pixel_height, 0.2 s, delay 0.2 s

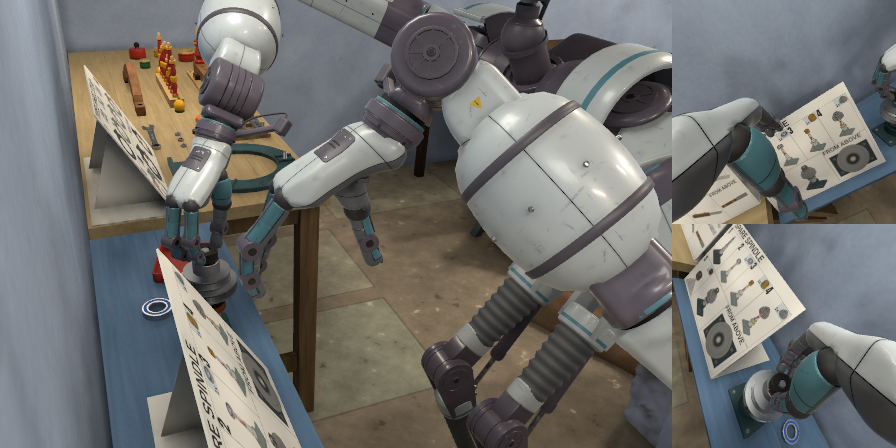R -192 508 833, 0 100 1, -49 1 -87, 33, tips 22 28 153, 34 82 154, 9 80 154. L -10 370 576, 0 100 0, 92 0 39, 119, tips 22 14 152, 30 -130 154, 6 -130 154. Base. Camera 703, 2 48 88, 100 -4 0

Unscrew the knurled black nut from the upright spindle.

R202246194500567500505t500498500i500504500m500504500 L313263333 B500500500
